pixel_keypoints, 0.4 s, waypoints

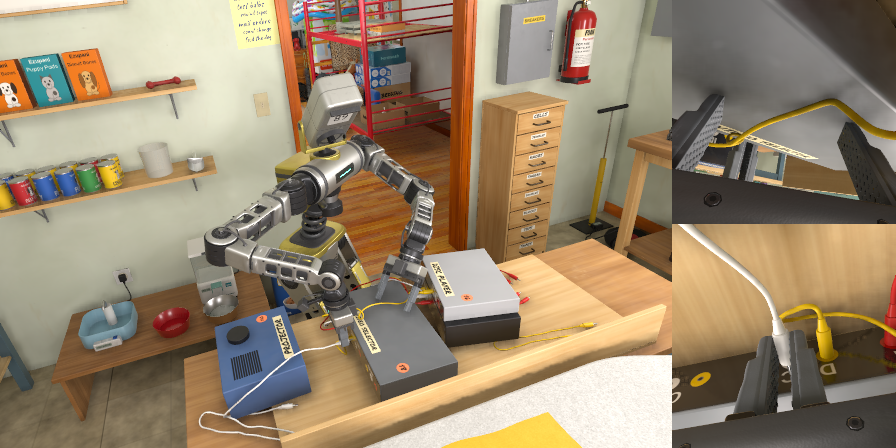R 20 304 1185, 15 87 47, -28 -42 86, 11. L 161 218 1269, -37 92 -8, 74 25 -63, 88. Base. Camera 897, -10 -88 -47

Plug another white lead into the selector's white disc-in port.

R503627509510683513508676505 L571560503574630502540608506 B500500500
